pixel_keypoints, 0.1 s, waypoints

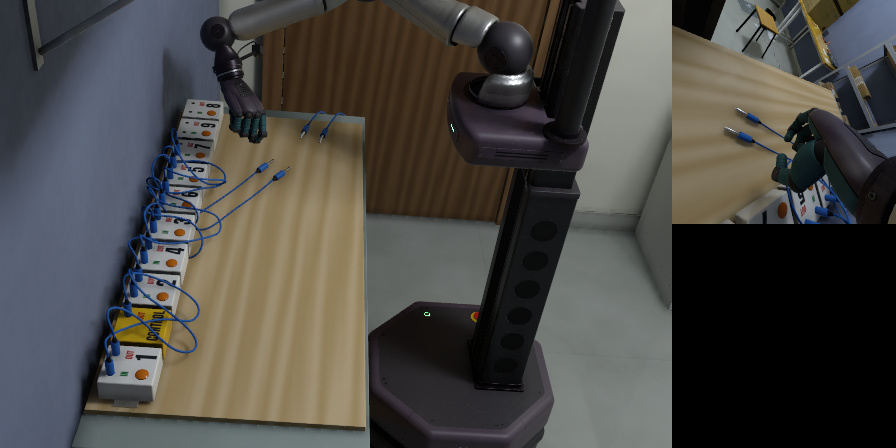R -203 -186 1861, -19 85 48, 72 46 -52, 10, tips 17 29 106, 17 65 108, 6 44 74, -10 40 66, -21 39 59. Base. Camera 1111, 7 -79 -61

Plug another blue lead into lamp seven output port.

R415312492411375503424384503t500499500i500500500m500500500r500500499l500500499 B500500500
